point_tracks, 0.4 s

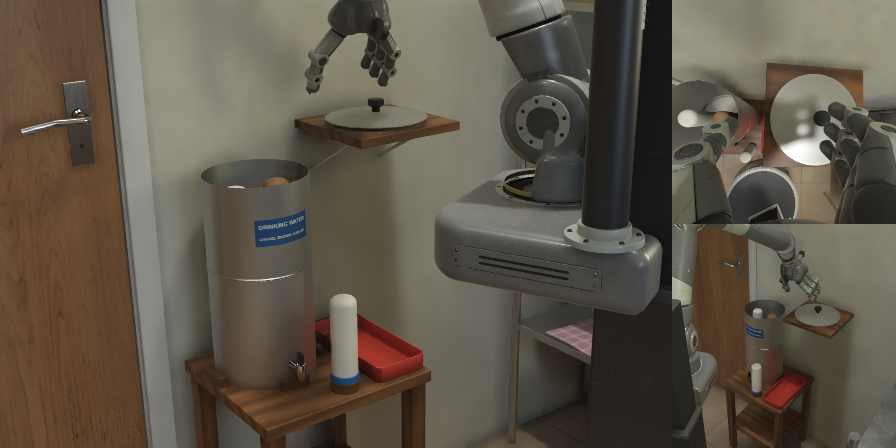R 21 -284 1775, -16 72 68, 83 -27 48, 117, tips 0 -74 176, 30 66 178, 0 66 178, -30 66 178. Base. Camera 1356, -3 -95 -32
0: (357.3, 18.4, 1.694)
1: (315.6, 80.4, 1.742)
2: (375.4, 66.3, 1.808)
3: (0.000, -0.074, 0.176)
4: (0.030, 0.066, 0.178)
5: (0.000, 0.066, 0.178)
6: (-0.030, 0.066, 0.178)
base: (0.000, 0.000, 0.000)

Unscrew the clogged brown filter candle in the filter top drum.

0: (340.3, 19.6, 1.696)
1: (310.8, 85.8, 1.730)
2: (350.5, 72.4, 1.799)
3: (0.000, -0.061, 0.176)
4: (0.030, 0.048, 0.178)
5: (0.000, 0.047, 0.178)
6: (-0.030, 0.047, 0.178)
